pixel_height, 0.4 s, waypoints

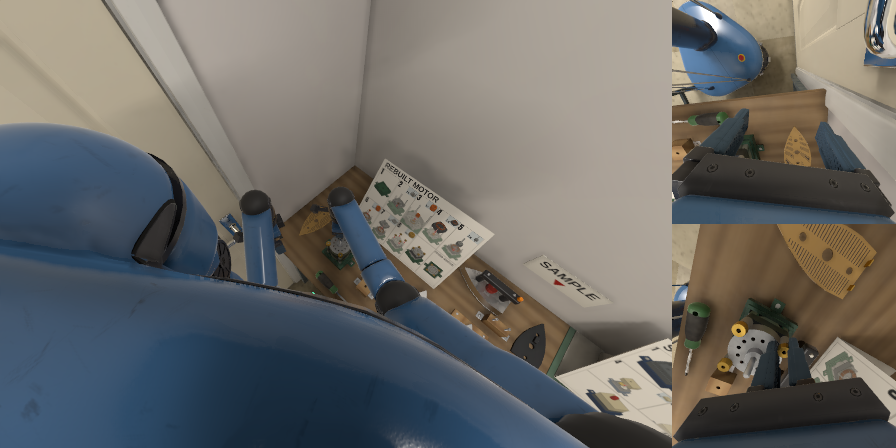R 15 800 375, 0 100 0, 9 0 100, 16. L -208 746 327, 1 100 0, -47 0 88, 94. Base. Camera 903, 0 89 46, 100 0 0

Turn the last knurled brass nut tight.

R339231105501596500511 L275237156500498500500 B500500500
